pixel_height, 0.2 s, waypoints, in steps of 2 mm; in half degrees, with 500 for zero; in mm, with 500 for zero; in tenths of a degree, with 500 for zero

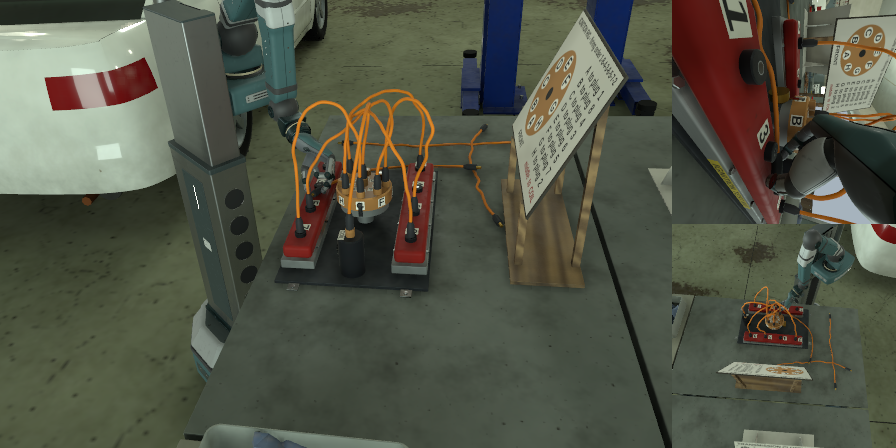R -103 733 1290, -17 67 -72, 96 -6 -28, 14, tips 15 26 125, 15 67 126, 6 44 74. Base. Camera 1660, -4 55 84, 100 7 0

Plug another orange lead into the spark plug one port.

R317188464500500500499t500500500i500500500m500500500 B500500500
